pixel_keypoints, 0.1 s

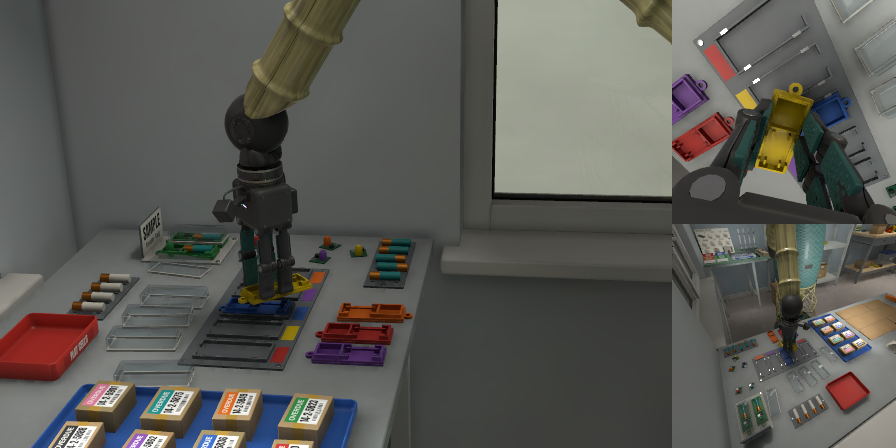R -99 78 1460, 4 94 35, -53 -27 80, 35. Base. Camera 655, -4 -94 -35

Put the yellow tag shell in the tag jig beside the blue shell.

R408471491414597494412580490 B500500500
